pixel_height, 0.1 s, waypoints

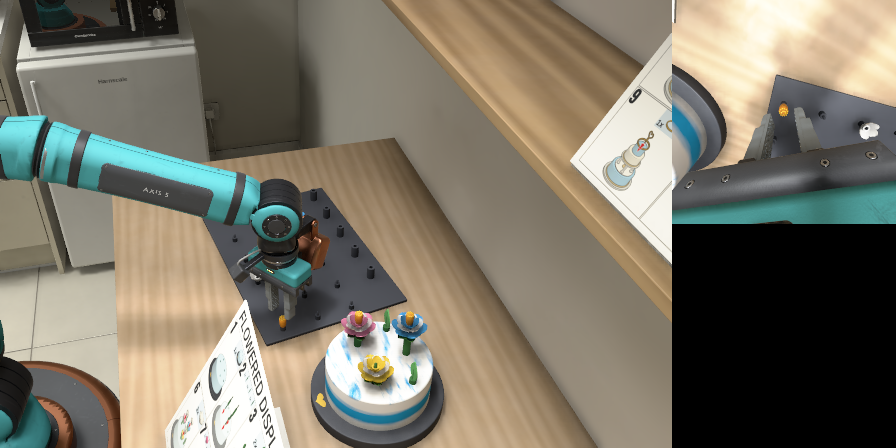R -88 917 935, 0 100 0, -80 0 61, 28. Camera 982, 1 61 79, 100 -1 0

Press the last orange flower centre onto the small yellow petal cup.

R282316044500501500493
